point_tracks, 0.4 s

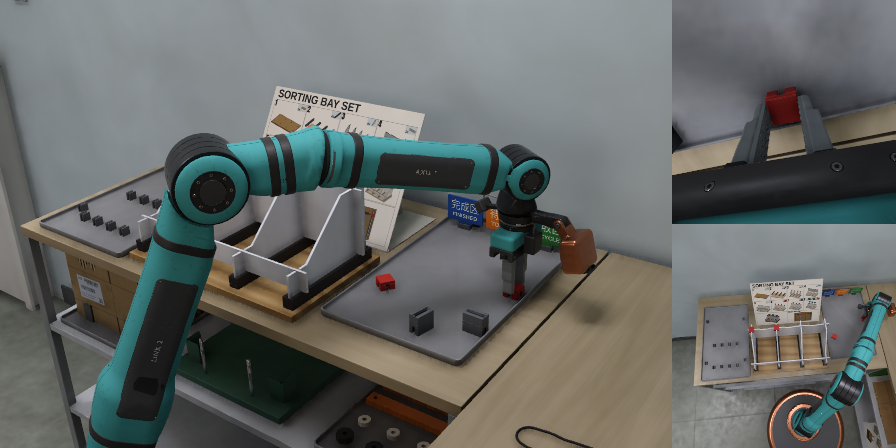R 333 110 1540, 5 90 44, 64 -37 68, 29. Base. Camera 827, -5 -90 -44
0: (515.8, 224.2, 1.487)
1: (506.2, 286.9, 1.524)
2: (519.1, 276.1, 1.557)
base: (0.000, 0.000, 0.000)

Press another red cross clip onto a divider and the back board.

0: (516.5, 209.0, 1.474)
1: (510.8, 269.5, 1.520)
2: (516.2, 265.1, 1.534)
